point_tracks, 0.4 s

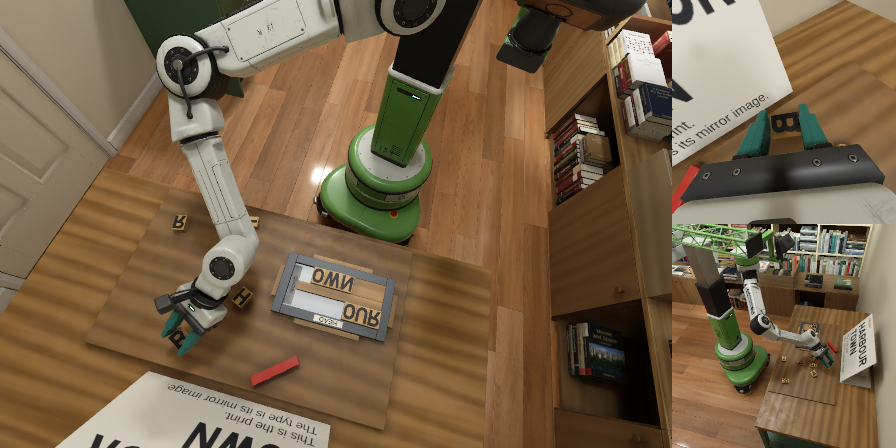R -326 237 641, -58 76 29, -74 -64 19, 41. Base. Camera 794, 6 -41 -91
0: (203.3, 297.8, 0.606)
1: (186.3, 348.7, 0.635)
2: (167.2, 327.7, 0.647)
base: (0.000, 0.000, 0.000)

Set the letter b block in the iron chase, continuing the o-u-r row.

0: (254.0, 309.4, 0.602)
1: (221.8, 347.4, 0.639)
2: (211.9, 324.7, 0.653)
